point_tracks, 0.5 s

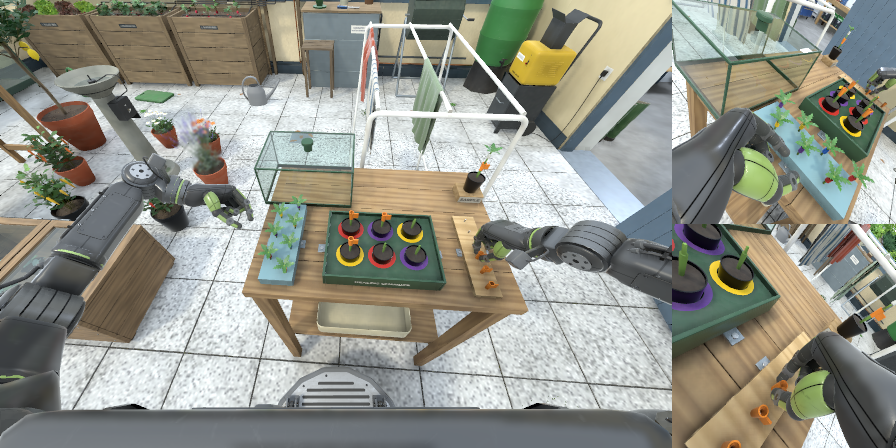R 358 75 598, 0 60 80, -28 -77 57, 0, tips 15 38 124, 16 59 125, 6 43 72, -10 40 63, -21 39 57. L -227 -9 595, 65 76 8, -57 55 -61, 10, tips 15 -29 124, 16 -64 125, 6 -43 75, -10 -40 66, -21 -39 60. Base. Head 0 52. Camera 549, 0 -62 -78
0: (507.9, 224.4, 0.502)
1: (482.6, 256.7, 0.593)
2: (477.6, 249.9, 0.604)
3: (0.015, 0.038, 0.124)
4: (0.016, 0.059, 0.125)
5: (0.006, 0.043, 0.072)
6: (-0.010, 0.040, 0.063)
7: (-0.021, 0.039, 0.057)
10: (208.7, 181.5, 0.585)
11: (237.5, 222.6, 0.585)
12: (247.2, 216.1, 0.604)
13: (0.015, -0.029, 0.124)
14: (0.016, -0.064, 0.125)
15: (0.006, -0.043, 0.075)
16: (-0.010, -0.040, 0.066)
17: (-0.021, -0.039, 0.060)
base: (0.000, 0.000, 0.000)
head: (-0.001, 0.899)

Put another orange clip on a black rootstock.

0: (514.2, 204.4, 0.455)
1: (485.7, 242.8, 0.546)
2: (480.2, 235.7, 0.557)
3: (0.016, 0.049, 0.119)
4: (0.018, 0.048, 0.121)
5: (0.006, 0.044, 0.066)
6: (-0.010, 0.041, 0.058)
7: (-0.021, 0.040, 0.053)
10: (208.8, 181.5, 0.585)
11: (237.5, 222.6, 0.585)
12: (247.3, 216.0, 0.604)
14: (0.015, -0.064, 0.125)
15: (0.006, -0.044, 0.075)
head: (0.000, 0.898)
